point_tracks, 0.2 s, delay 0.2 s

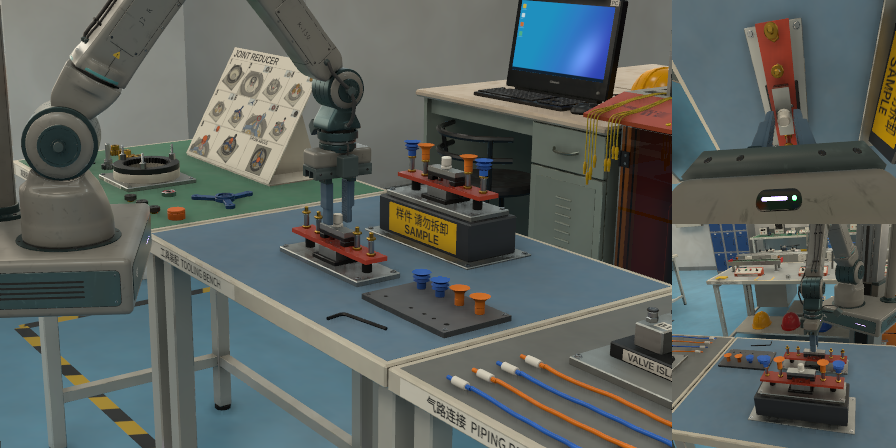R 3 -14 1944, 0 97 26, 87 -13 48, 27. Base. Camera 591, 0 -96 -27
0: (336.6, 147.1, 1.913)
1: (324.8, 216.8, 1.933)
2: (348.0, 213.4, 1.955)
base: (0.000, 0.000, 0.000)

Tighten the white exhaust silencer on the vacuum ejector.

0: (336.7, 147.2, 1.913)
1: (325.3, 217.0, 1.932)
2: (347.7, 213.4, 1.957)
